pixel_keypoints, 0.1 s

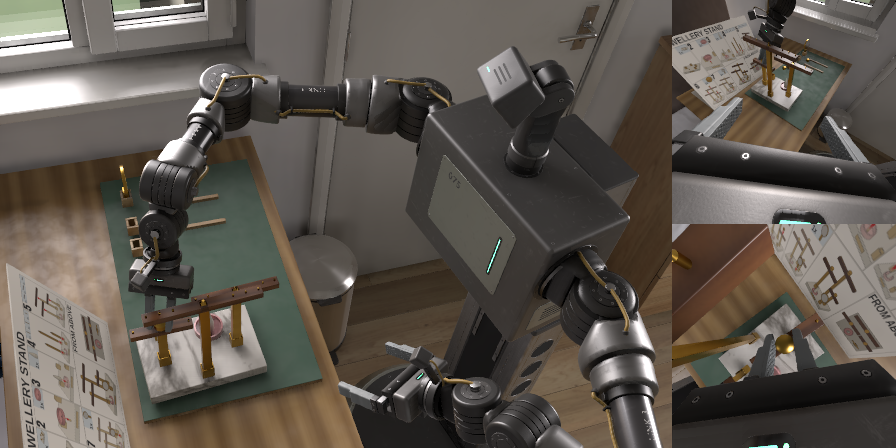R -334 188 1531, -13 90 41, -99 -13 -2, 25. L 56 236 1315, -73 -17 66, 66 -43 61, 110. Base. Camera 1503, 9 -64 -76

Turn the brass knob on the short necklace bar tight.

R336567499333651497317641503 L592747500557682500507747500 B500500500
